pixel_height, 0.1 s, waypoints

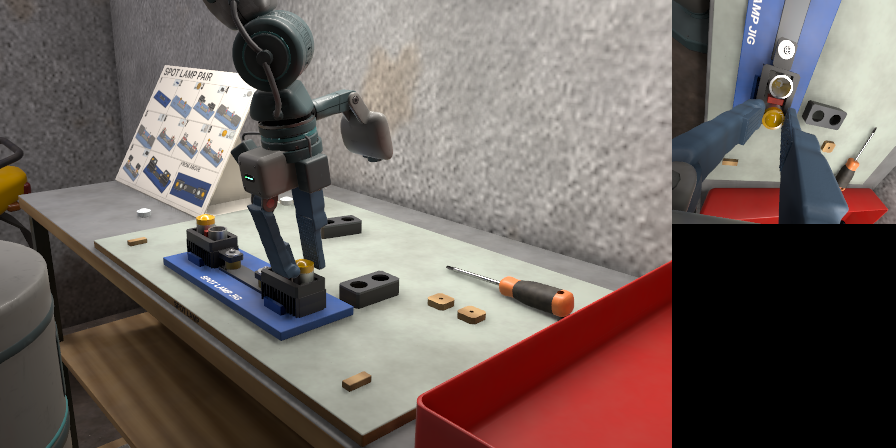R -31 271 717, 13 98 12, 75 -18 63, 25. Base. Camera 362, 0 30 95, 100 0 0

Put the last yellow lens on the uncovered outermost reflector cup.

R309257091500500500507 B500500500
